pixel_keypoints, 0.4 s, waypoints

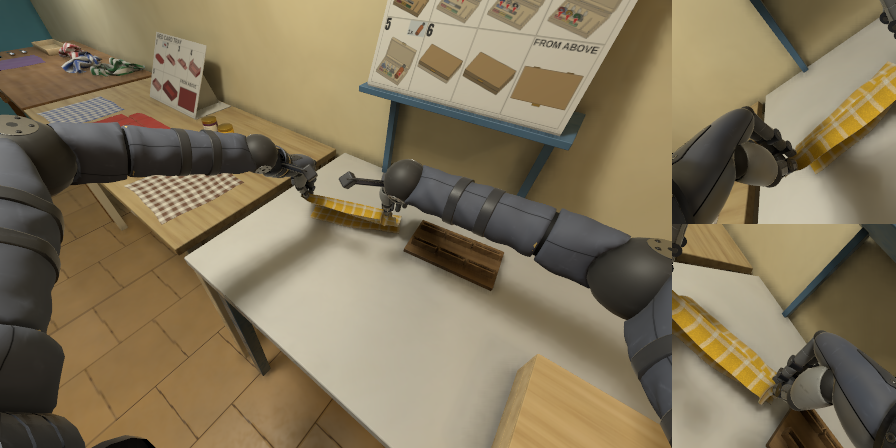R 124 -40 708, 3 60 80, 14 -79 59, 0, tips 14 38 125, 20 49 125, 3 51 125, -12 47 122, -27 49 110. L -74 -85 753, 6 60 79, -47 72 -51, 0, tips 16 -38 125, 22 -51 126, 5 -49 124, -13 -47 122, -28 -49 109. Base. Head 15 44. Camera 564, 0 -72 -69

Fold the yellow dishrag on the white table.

R555420497549479498549470497t505532485i500487493m501493496r500500500l500500500 L464395499469454499473446499t503470486i497517492m500506497r500500500l500500500 B500500500 E499500
